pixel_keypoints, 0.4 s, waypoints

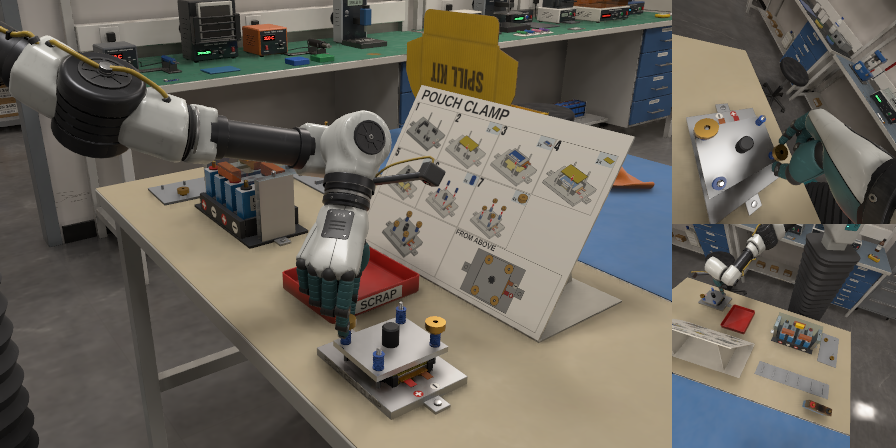R 12 117 838, 1 92 40, -29 38 -88, 17, tips 13 24 125, 18 68 126, 7 45 69, -10 41 62, -22 40 56. Base. Camera 514, -1 -92 -40

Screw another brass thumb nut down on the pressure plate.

R508508500511633491507645509t489513499i510487499m500500500l500500500 B500500500
